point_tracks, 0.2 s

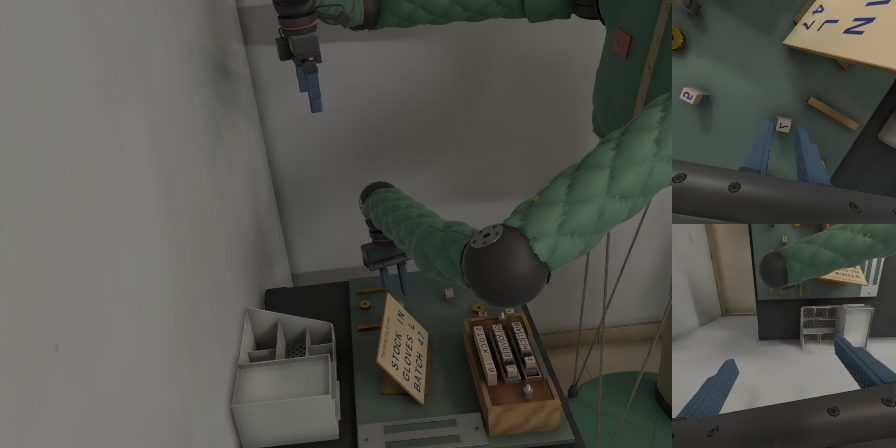R -49 -242 1269, 13 85 51, 21 48 -85, 110. L 133 148 1474, 20 93 32, -94 27 -20, 25. Camera 961, -13 -85 -51
0: (298.7, 30.4, 1.208)
1: (302.9, 83.6, 1.325)
2: (315.6, 105.4, 1.214)
10: (386.4, 240.1, 1.436)
11: (386.3, 293.7, 1.470)
12: (405.5, 287.8, 1.479)

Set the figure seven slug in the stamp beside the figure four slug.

0: (298.6, 30.4, 1.208)
1: (302.9, 83.6, 1.325)
2: (315.5, 105.5, 1.214)
10: (387.3, 244.6, 1.442)
11: (387.2, 298.0, 1.475)
12: (406.3, 292.0, 1.484)
